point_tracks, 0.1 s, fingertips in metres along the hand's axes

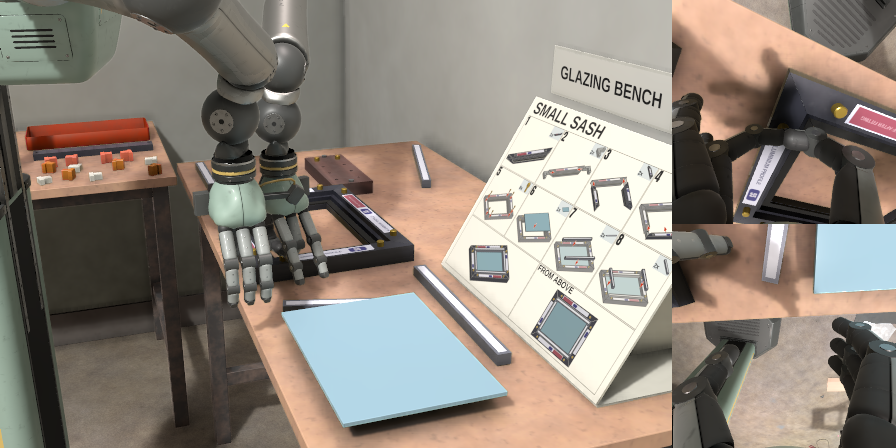R -137 74 1137, 1 93 36, 32 34 -89, 99, tips 0 -59 145, 23 58 147, 0 58 147, -23 58 147. L -88 57 1311, 2 94 34, -58 -27 77, 0, tips 0 7 123, 23 -87 141, 0 -5 125, -23 -86 141. Base. Camera 548, -1 -94 -35
0: (234.5, 195.3, 1.094)
1: (230.7, 259.2, 1.190)
2: (248.7, 292.0, 1.085)
3 thumb: (0.000, -0.059, 0.145)
4 index: (0.023, 0.058, 0.147)
5 middle: (0.000, 0.058, 0.147)
6 ring: (-0.023, 0.058, 0.147)
10: (278.4, 187.7, 1.270)
11: (278.2, 255.6, 1.318)
12: (284.6, 259.2, 1.303)
13 thumb: (0.000, 0.007, 0.123)
14 index: (0.023, -0.087, 0.141)
15 middle: (0.000, -0.005, 0.125)
16 ring: (-0.023, -0.086, 0.141)
base: (0.000, 0.000, 0.000)

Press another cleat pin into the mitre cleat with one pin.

0: (236.2, 195.1, 1.094)
1: (232.1, 258.9, 1.190)
2: (250.3, 291.9, 1.084)
6 ring: (-0.023, 0.058, 0.146)
10: (276.9, 198.8, 1.280)
11: (275.9, 265.3, 1.330)
12: (282.3, 269.2, 1.314)
13 thumb: (0.000, -0.005, 0.119)
14 index: (0.023, -0.080, 0.144)
15 middle: (0.000, 0.016, 0.114)
16 ring: (-0.023, -0.082, 0.143)
